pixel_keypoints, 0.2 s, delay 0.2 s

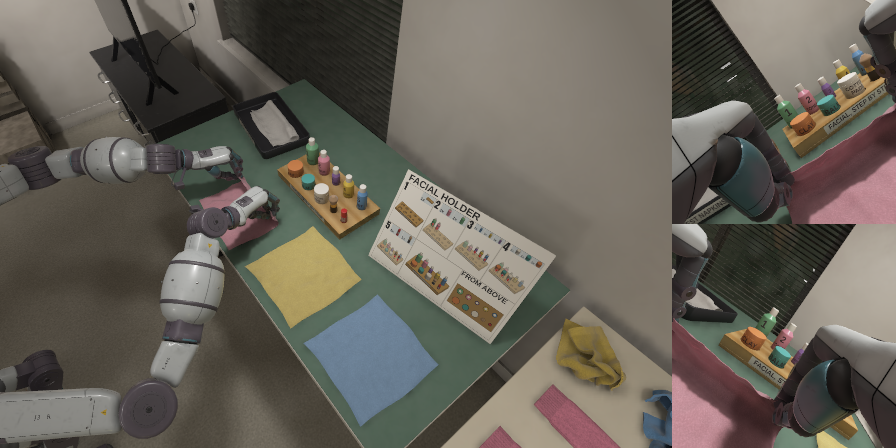R -214 -40 1271, 31 28 91, 60 -80 4, 0, tips 20 45 154, 26 60 154, 6 63 155. L -334 -168 1367, 40 37 84, -79 61 11, 0, tips 17 -45 151, 26 -60 154, 6 -58 153. Base. Camera 1054, -1 -60 -80

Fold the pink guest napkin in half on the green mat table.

R395480485417494487421486485t504529490i502484494m501493497 L361413489387438488391431486t507483494i502515494m501505498 B500500500
